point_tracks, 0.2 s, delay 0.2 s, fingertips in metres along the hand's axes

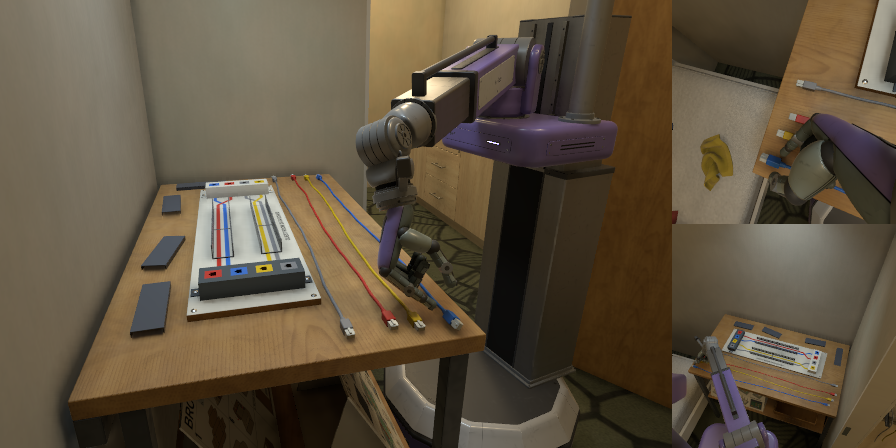R 146 95 642, 75 66 -10, -65 76 10, 9, tips 15 28 122, 15 70 123, 7 34 79, -8 31 71, -18 30 63. Base. Camera 349, 0 -94 -35
0: (373.8, 234.1, 0.654)
1: (444.1, 281.8, 0.640)
2: (430.5, 296.8, 0.643)
3 thumb: (0.015, 0.028, 0.122)
4 index: (0.015, 0.070, 0.123)
5 middle: (0.007, 0.034, 0.079)
6 ring: (-0.008, 0.031, 0.071)
7 little: (-0.018, 0.030, 0.063)
base: (0.000, 0.000, 0.000)

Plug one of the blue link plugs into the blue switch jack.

0: (390.9, 218.9, 0.659)
1: (445.7, 282.6, 0.648)
2: (428.6, 293.8, 0.647)
4 index: (0.015, 0.068, 0.123)
5 middle: (0.006, 0.036, 0.086)
6 ring: (-0.009, 0.031, 0.075)
7 little: (-0.018, 0.032, 0.070)
